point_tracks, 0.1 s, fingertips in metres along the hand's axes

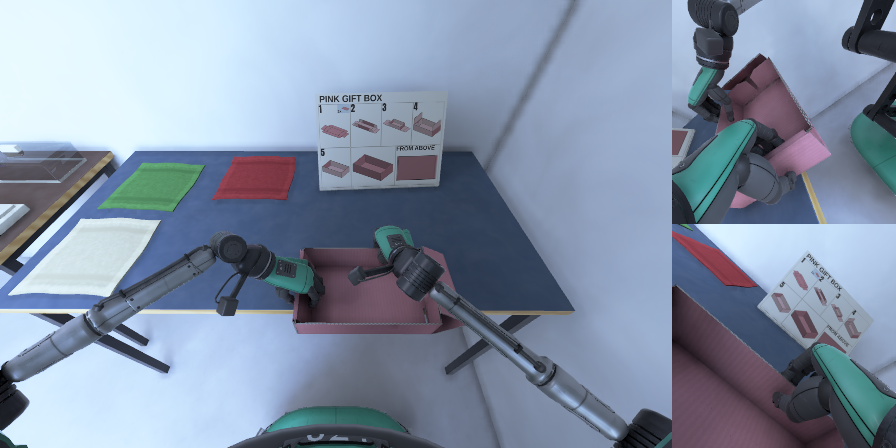R 110 72 636, 0 41 91, -12 -91 40, 0, tips 15 37 124, 20 51 124, 5 50 124, -13 48 122, -28 52 109. L -77 178 578, 6 68 73, -100 4 4, 19, tips 15 -32 123, 21 -66 125, 4 -67 124, -12 -67 121, -27 -65 109. Base. Head 0 44. Camera 576, 0 -67 -74
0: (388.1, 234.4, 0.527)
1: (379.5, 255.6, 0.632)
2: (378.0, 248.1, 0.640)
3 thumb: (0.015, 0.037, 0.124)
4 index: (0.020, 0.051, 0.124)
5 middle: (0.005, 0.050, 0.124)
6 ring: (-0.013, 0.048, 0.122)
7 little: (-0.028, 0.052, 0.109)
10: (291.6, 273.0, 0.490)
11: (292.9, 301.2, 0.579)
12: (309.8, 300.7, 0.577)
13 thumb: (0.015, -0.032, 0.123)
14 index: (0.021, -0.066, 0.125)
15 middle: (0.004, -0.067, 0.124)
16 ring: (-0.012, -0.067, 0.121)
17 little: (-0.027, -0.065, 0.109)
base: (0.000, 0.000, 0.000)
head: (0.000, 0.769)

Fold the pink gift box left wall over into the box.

0: (387.8, 234.5, 0.528)
1: (379.3, 255.7, 0.634)
2: (377.8, 248.1, 0.642)
3 thumb: (0.016, 0.053, 0.117)
4 index: (0.021, 0.043, 0.121)
5 middle: (0.005, 0.044, 0.121)
6 ring: (-0.012, 0.043, 0.120)
7 little: (-0.027, 0.051, 0.109)
10: (290.4, 275.4, 0.495)
11: (294.1, 302.8, 0.584)
12: (304.3, 302.6, 0.583)
13 thumb: (0.018, -0.050, 0.116)
14 index: (0.021, -0.053, 0.121)
15 middle: (0.004, -0.060, 0.122)
16 ring: (-0.012, -0.066, 0.121)
17 little: (-0.027, -0.066, 0.109)
head: (0.003, 0.767)
